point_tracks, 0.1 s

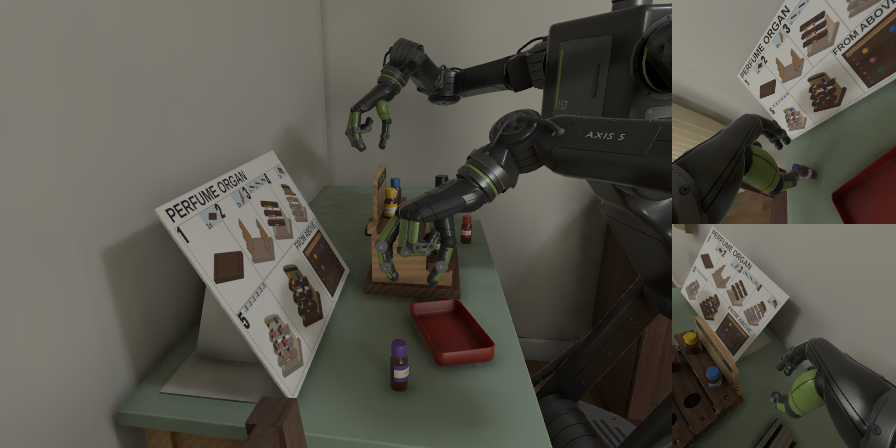R 81 -181 1023, 8 99 12, -97 11 -20, 32, tips 15 23 124, 24 70 126, 6 70 126, -10 40 66, -21 39 60. L 105 66 614, -16 98 11, 99 15 6, 40, tips 15 -19 124, 24 -75 125, 6 -75 125, -10 -40 66, -22 -39 59. Base. Camera 1185, -4 -95 -31
0: (366.6, 89.1, 1.009)
1: (381.5, 142.4, 1.029)
2: (359.7, 144.0, 1.018)
3: (0.015, 0.023, 0.124)
4: (0.024, 0.070, 0.126)
5: (0.006, 0.070, 0.126)
6: (-0.010, 0.040, 0.066)
7: (-0.021, 0.039, 0.060)
10: (428.2, 184.5, 0.601)
11: (433.6, 275.0, 0.616)
12: (390.4, 268.4, 0.612)
13: (0.015, -0.019, 0.124)
14: (0.024, -0.075, 0.125)
15: (0.006, -0.075, 0.125)
16: (-0.010, -0.040, 0.066)
17: (-0.022, -0.039, 0.059)
base: (0.000, 0.000, 0.000)

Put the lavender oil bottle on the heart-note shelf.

0: (366.6, 89.0, 1.010)
1: (381.5, 142.3, 1.029)
2: (359.7, 144.0, 1.019)
6: (-0.010, 0.040, 0.065)
7: (-0.021, 0.039, 0.059)
10: (417.5, 195.9, 0.587)
11: (427.3, 288.5, 0.599)
12: (383.8, 284.8, 0.587)
17: (-0.021, -0.039, 0.059)
